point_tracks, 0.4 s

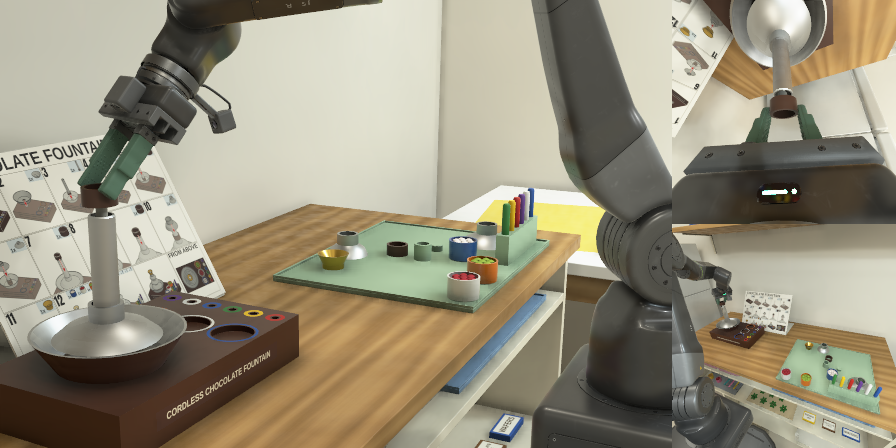R -257 -45 979, -48 85 -24, 67 18 -72, 38. Base. Camera 1296, 0 -97 -23
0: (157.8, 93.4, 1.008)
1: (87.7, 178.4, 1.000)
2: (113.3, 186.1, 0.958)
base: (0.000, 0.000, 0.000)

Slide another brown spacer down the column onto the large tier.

0: (159.0, 127.1, 1.016)
1: (90.8, 212.2, 1.006)
2: (113.7, 220.3, 0.969)
